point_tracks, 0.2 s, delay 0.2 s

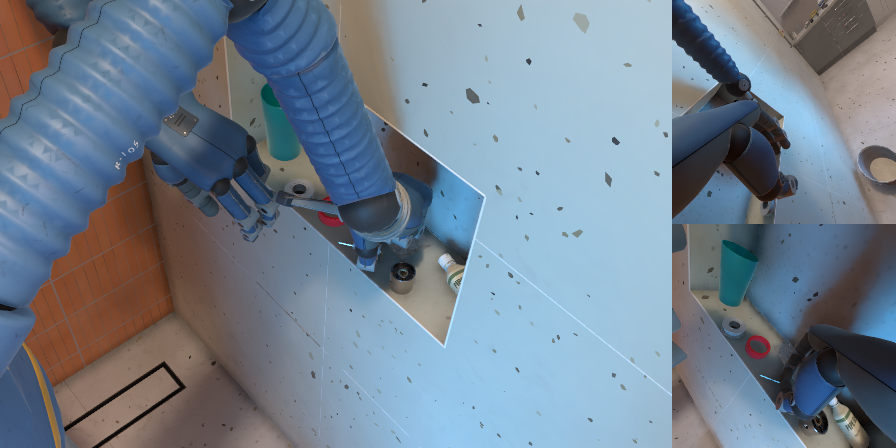R 65 44 1282, -4 65 76, 41 -68 60, 0, tips 30 65 176, 35 86 177, 11 70 107, -19 66 95. L -160 -16 1172, 23 53 81, -85 -30 44, 60, tips 26 -32 198, 42 -117 200, 11 -118 200, -18 -65 106. Camera 998, 4 -65 -76
0: (380.1, 201.3, 1.191)
1: (371.8, 254.0, 1.276)
2: (376.4, 245.5, 1.288)
3: (0.030, 0.065, 0.176)
4: (0.035, 0.086, 0.177)
5: (0.011, 0.070, 0.107)
6: (-0.019, 0.066, 0.095)
10: (200.3, 165.2, 1.074)
11: (209.2, 204.6, 1.189)
12: (250.7, 220.3, 1.154)
13: (0.026, -0.032, 0.198)
14: (0.042, -0.117, 0.200)
15: (0.011, -0.118, 0.200)
16: (-0.018, -0.065, 0.106)

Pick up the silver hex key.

0: (379.5, 200.1, 1.186)
1: (371.1, 253.4, 1.271)
2: (375.7, 244.9, 1.283)
3: (0.031, 0.074, 0.172)
4: (0.036, 0.078, 0.174)
5: (0.011, 0.071, 0.102)
6: (-0.019, 0.069, 0.090)
10: (200.7, 165.2, 1.074)
11: (209.3, 204.6, 1.189)
12: (251.0, 220.3, 1.154)
14: (0.042, -0.118, 0.200)
16: (-0.018, -0.065, 0.107)
